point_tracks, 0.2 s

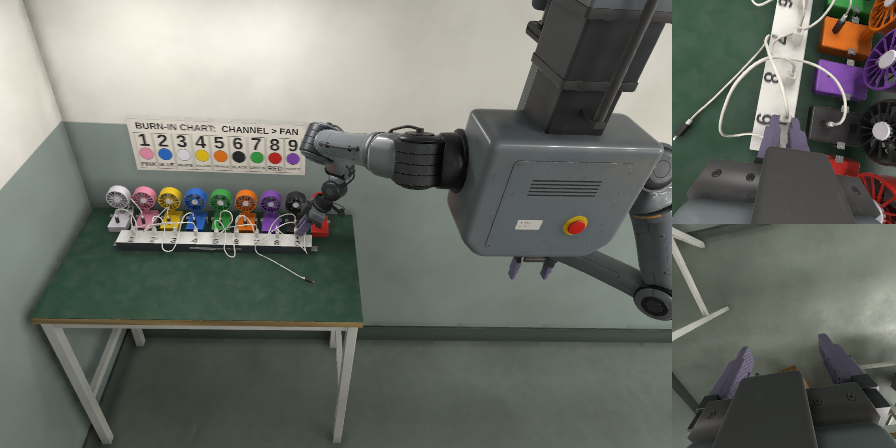R 599 156 1467, -7 77 63, 100 1 9, 94. L -125 21 1637, -58 65 50, -4 -63 77, 15. Base. Camera 1133, 7 -77 -63
0: (540.3, 244.3, 1.391)
1: (509.6, 272.9, 1.462)
2: (544.6, 272.9, 1.472)
10: (318.4, 206.1, 1.577)
11: (299.2, 225.9, 1.650)
12: (299.0, 232.3, 1.623)
base: (0.000, 0.000, 0.000)

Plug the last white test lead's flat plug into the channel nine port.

0: (540.4, 244.3, 1.391)
1: (509.6, 272.9, 1.461)
2: (544.6, 272.9, 1.472)
10: (319.6, 207.4, 1.577)
11: (300.1, 228.1, 1.645)
12: (300.0, 231.8, 1.630)
